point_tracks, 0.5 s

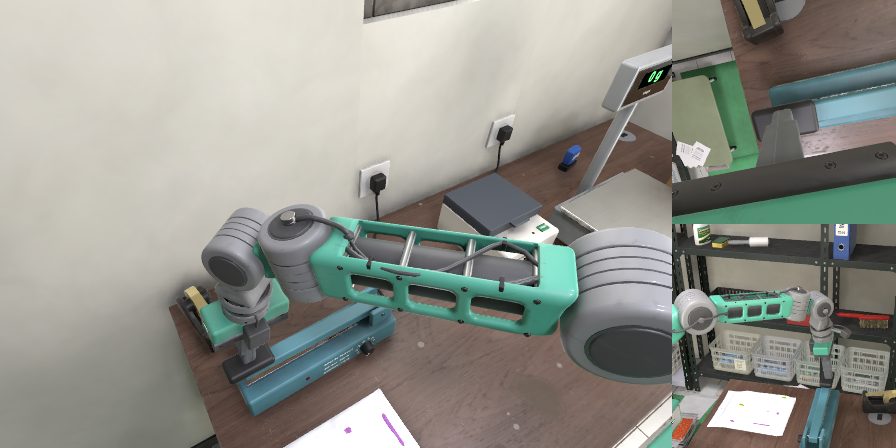R -142 206 665, -14 68 72, 84 -31 46, 0. Camera 1503, 1 -72 -69
0: (244.9, 312.3, 0.578)
1: (240.0, 354.4, 0.660)
2: (251.7, 348.8, 0.669)

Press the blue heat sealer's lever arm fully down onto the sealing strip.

0: (247.6, 325.5, 0.598)
1: (243.1, 365.0, 0.680)
2: (254.6, 359.3, 0.689)
